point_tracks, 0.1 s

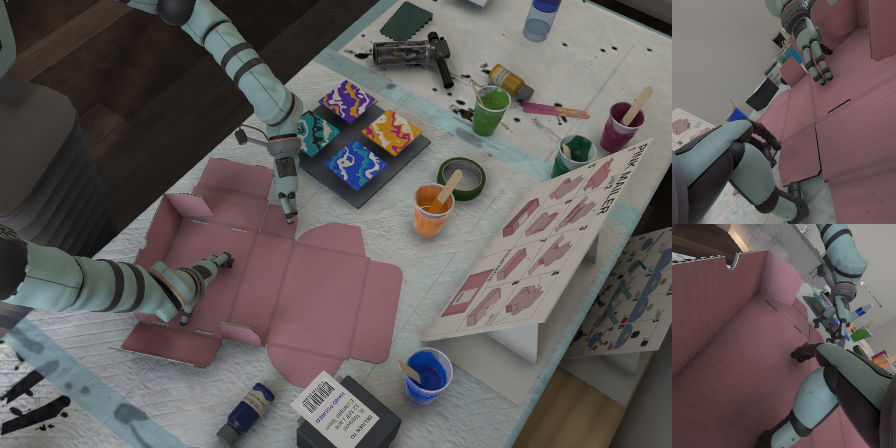R -233 124 1223, -4 56 83, 45 -73 52, 81, tips 13 -26 94, 18 103 95, 4 106 93. L -96 -21 1324, 0 75 66, -24 -64 73, 30, tips 12 -10 91, 13 -69 92, 5 -36 62. Base. Camera 1089, 5 -57 -82
0: (195.8, 257.7, 1.124)
1: (188.6, 315.2, 1.197)
2: (219.8, 271.2, 1.249)
3: (0.013, -0.026, 0.094)
4: (0.018, 0.103, 0.095)
5: (0.004, 0.106, 0.093)
10: (281.9, 162.0, 1.245)
11: (283.0, 204.2, 1.343)
12: (287.7, 220.5, 1.306)
13: (0.012, -0.010, 0.091)
14: (0.013, -0.069, 0.092)
15: (0.005, -0.036, 0.062)
base: (0.000, 0.000, 0.000)

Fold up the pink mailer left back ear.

0: (196.5, 260.2, 1.131)
1: (188.3, 317.6, 1.203)
2: (219.4, 274.1, 1.256)
3: (0.013, -0.021, 0.097)
4: (0.018, 0.101, 0.096)
5: (0.004, 0.104, 0.095)
10: (281.6, 164.8, 1.250)
11: (282.8, 206.4, 1.348)
12: (287.5, 222.8, 1.311)
13: (0.013, -0.010, 0.091)
15: (0.005, -0.036, 0.063)
